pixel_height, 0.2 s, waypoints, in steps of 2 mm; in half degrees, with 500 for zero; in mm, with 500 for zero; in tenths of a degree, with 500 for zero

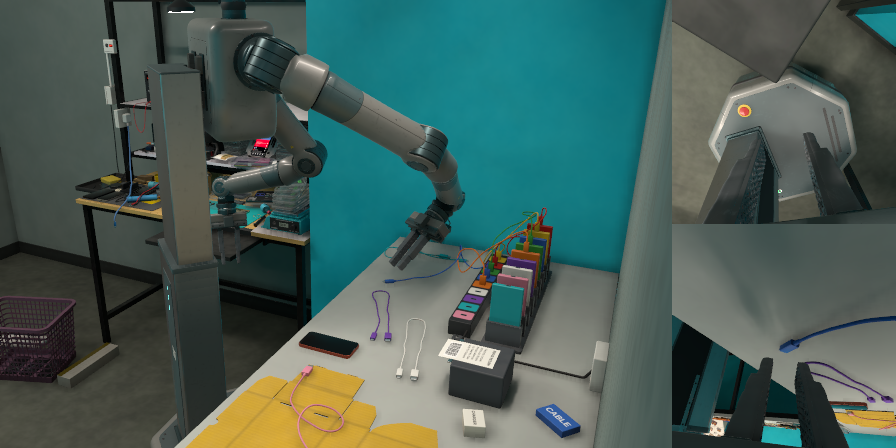R 178 734 1660, -63 63 -45, 57 -1 -82, 24. L -370 869 1997, 6 97 -23, 97 0 26, 40. Base. Camera 1605, 0 35 94, 100 0 0

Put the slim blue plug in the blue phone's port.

R393268430501541500500 L230259368500500500500 B500500500
